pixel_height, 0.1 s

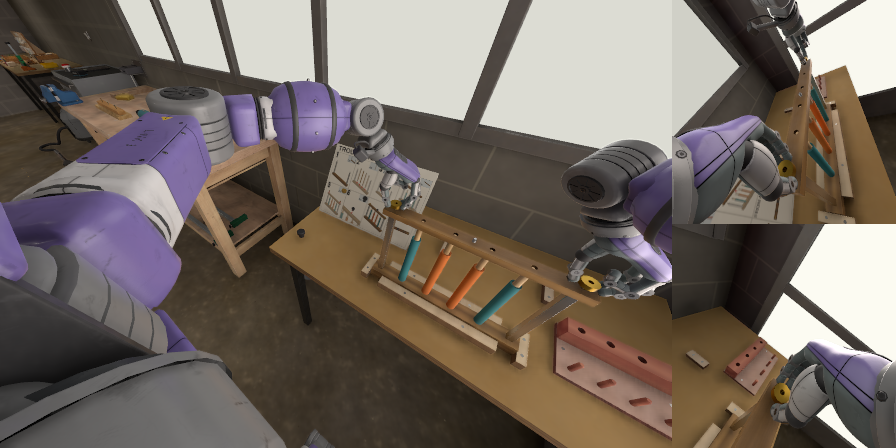R 458 354 217, 0 100 0, 86 0 -51, 28, tips 15 25 124, 24 68 126, 6 67 124, -10 40 66. L 151 354 442, -1 100 0, -100 -1 9, 22, tips 16 -28 124, 24 -65 125, 7 -65 124, -10 -42 56. Base. Head 37 44. Camera 665, 0 70 72, 100 0 0

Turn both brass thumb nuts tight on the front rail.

R590280311500514500504t500498501i500502500m500501500r500500500 L395201312500515499502t500500500i500499500m500498500r500500501
